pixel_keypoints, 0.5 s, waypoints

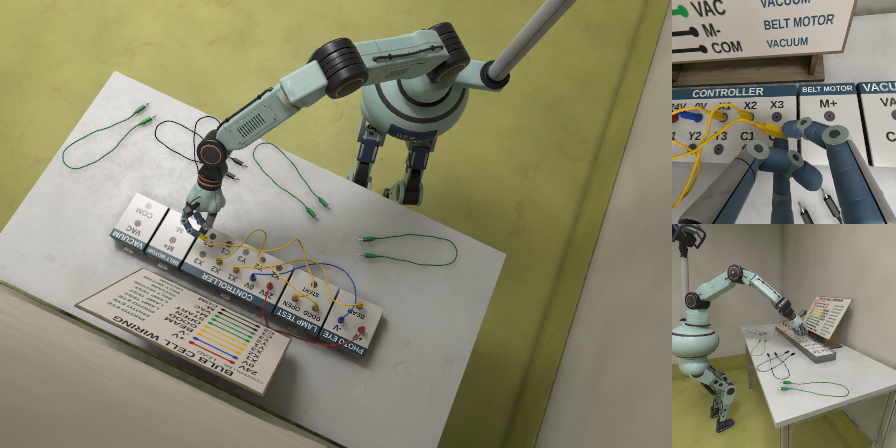R -353 23 1447, -27 80 53, -64 -56 52, 16, tips 0 28 100, 11 0 141, -10 1 141. Base. Camera 1531, 11 -30 -95

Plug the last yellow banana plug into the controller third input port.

R369469490364518508359511498t500500500i487501494m513498493 B500500500
